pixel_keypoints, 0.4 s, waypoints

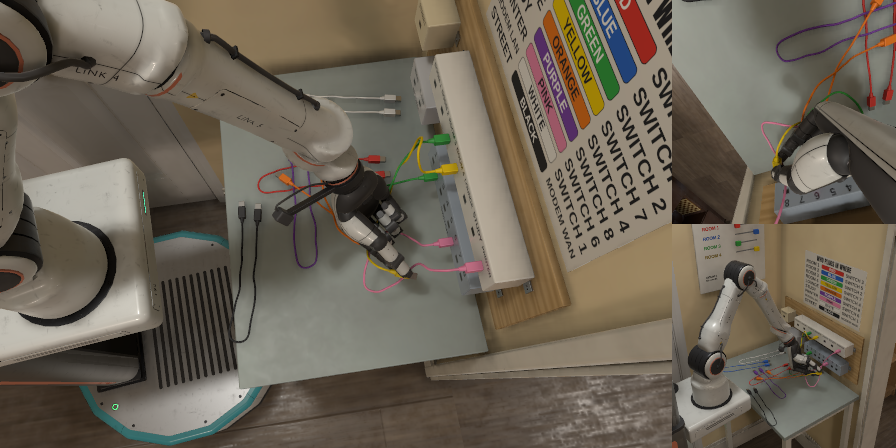R 110 75 811, 66 74 10, -12 -3 99, 0, tips 20 52 177, 23 80 179, 9 64 89, -14 61 80, -31 59 72. Camera 920, -1 -32 -95

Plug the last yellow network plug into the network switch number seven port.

R516502549575550513572555518t502515495i503484495r500500500l501500500
